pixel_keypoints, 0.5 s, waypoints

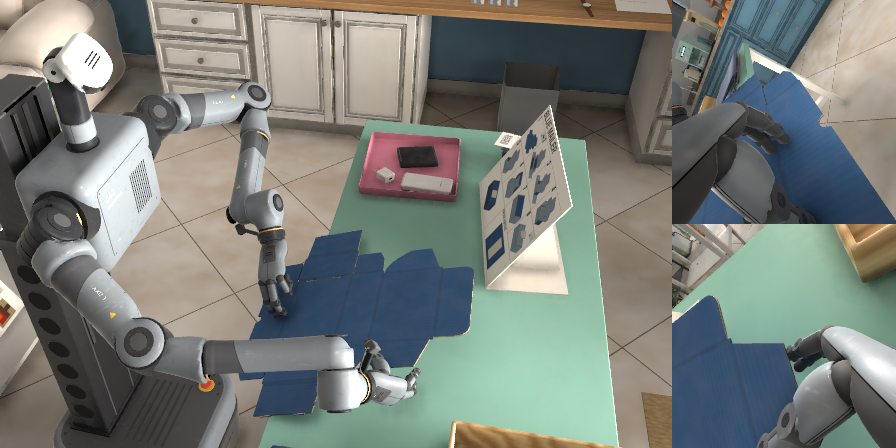R 112 277 1439, 8 -35 93, 78 61 16, 96, tips 17 -11 122, 29 104 124, 6 104 125, -13 40 67. L -125 174 1680, 38 79 49, 17 -58 80, 78, tips 17 0 124, 28 -94 125, 6 -94 125, -13 -41 67. Base. Camera 1985, -2 -77 -64

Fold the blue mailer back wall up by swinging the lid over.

R555731516534660515577709515t500500500i500500500m500500500r500500500 L432542490458579492449623489t501500500i500501500m500500500r500500500 B499500500
